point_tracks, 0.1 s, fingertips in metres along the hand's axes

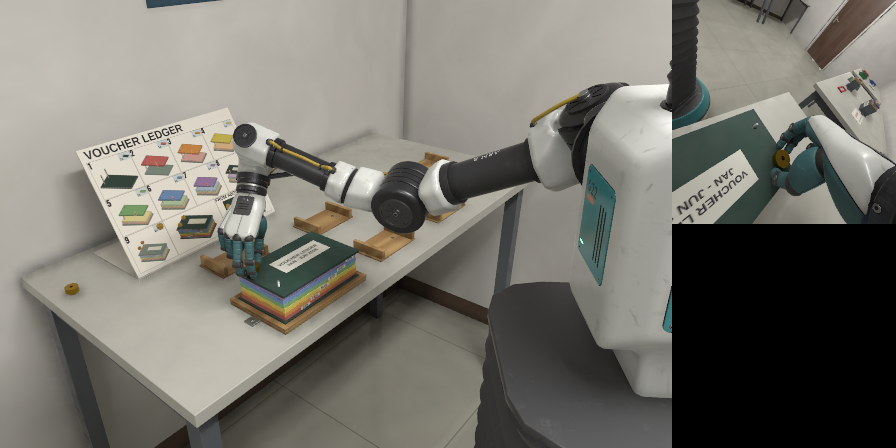R -160 80 1081, 2 89 45, -26 44 -86, 29, tips 15 25 124, 24 69 125, 7 69 125, -10 40 66, -22 39 60. Base. Camera 651, -2 -89 -45
0: (246.6, 208.5, 1.027)
1: (257.0, 258.1, 1.103)
2: (247.2, 271.1, 1.060)
3 thumb: (0.015, 0.025, 0.124)
4 index: (0.024, 0.069, 0.125)
5 middle: (0.007, 0.069, 0.125)
6 ring: (-0.010, 0.040, 0.066)
7 little: (-0.022, 0.039, 0.060)
base: (0.000, 0.000, 0.000)

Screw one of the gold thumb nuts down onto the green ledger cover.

0: (246.7, 207.9, 1.027)
1: (255.0, 257.5, 1.103)
2: (249.7, 270.7, 1.059)
5 middle: (0.007, 0.068, 0.125)
7 little: (-0.021, 0.039, 0.059)
